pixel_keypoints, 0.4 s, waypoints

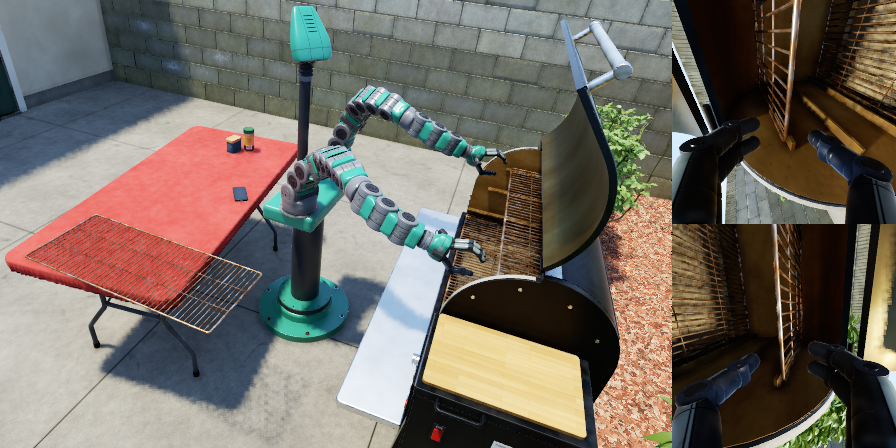R 412 120 1336, 89 45 -4, 33 -72 -61, 52, tips 0 -35 145, 12 34 146, -12 34 146. L 690 -244 1909, 91 37 19, -41 68 61, 52, tips 0 35 145, 12 -34 147, -12 -34 146. Camera 1974, 8 -83 -56

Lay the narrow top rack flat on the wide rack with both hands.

R623550516658582501666564511t500509499i500492499m500492499 L650407510672429503679415510t500490499i500508499m500508499
